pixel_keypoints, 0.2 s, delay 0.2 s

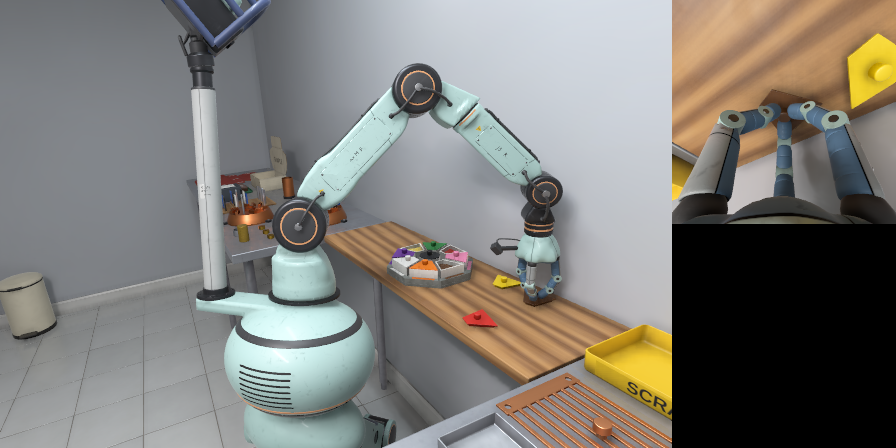R 470 163 996, 9 95 29, 63 -28 73, 10, tips 0 -13 146, 11 7 146, -11 7 146. Camera 512, -9 -95 -29

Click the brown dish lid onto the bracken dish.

R695526505691600509694595501t500509496i490494494m511493494
